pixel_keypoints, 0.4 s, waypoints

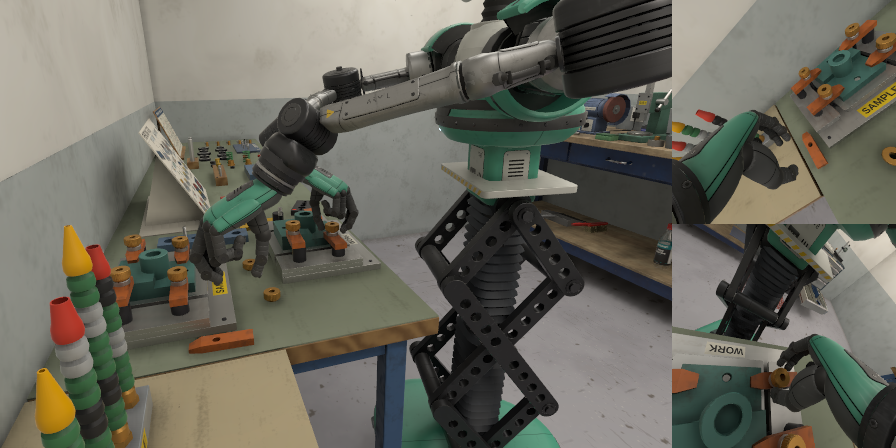R -7 2 885, 2 95 32, 98 4 -18, 33, tips 15 22 125, 24 70 125, 6 71 126, -10 40 66, -22 40 59. L -139 65 578, 1 94 33, 97 -8 22, 38, tips 15 -20 124, 24 -73 125, 6 -73 125, -10 -40 66, -22 -39 59. Base. Camera 381, -1 -94 -33

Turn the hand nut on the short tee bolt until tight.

R494418499486503483505498518t500502500i500498500m500497500l500500500 L393444500423564501378571499t500500500i500500500m500500500r500500500l501500500 B500500500
